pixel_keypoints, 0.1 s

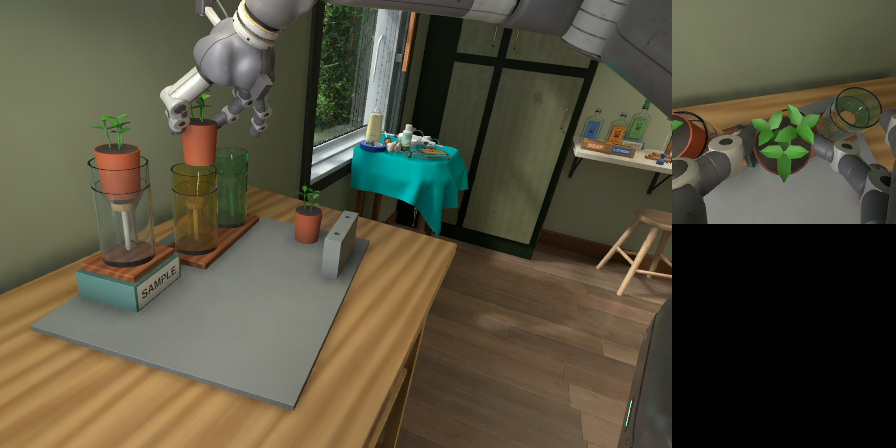R -211 -163 658, -59 49 64, 60 -27 75, 51, tips 0 -39 176, 30 97 175, 0 35 178, -30 98 175. Camera 413, 10 -90 -42

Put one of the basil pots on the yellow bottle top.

R389262531344345542374341521t500506499i500500500m500492499r500500500
